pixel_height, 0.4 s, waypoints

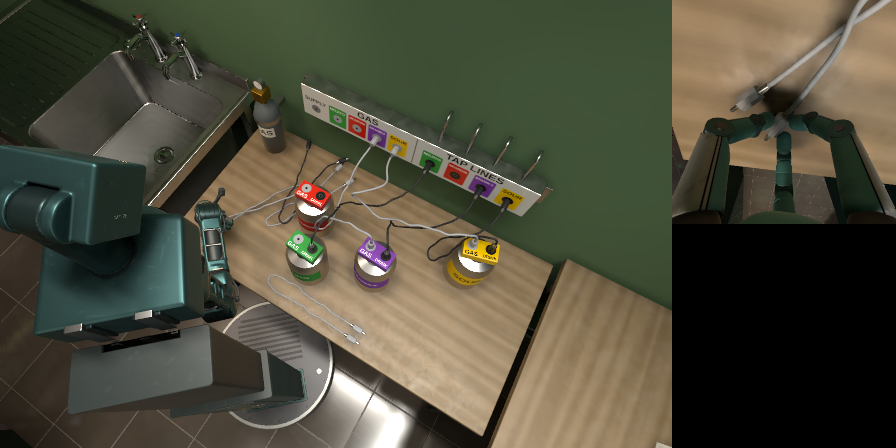R -439 1266 547, 0 100 0, 63 0 -78, 17, tips 0 -22 151, 14 8 150, -12 7 149. Base. Camera 1293, -2 91 41, 100 2 0

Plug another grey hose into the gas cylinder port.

R238236029500466500485t500512495i493491495m502497499 B500500500
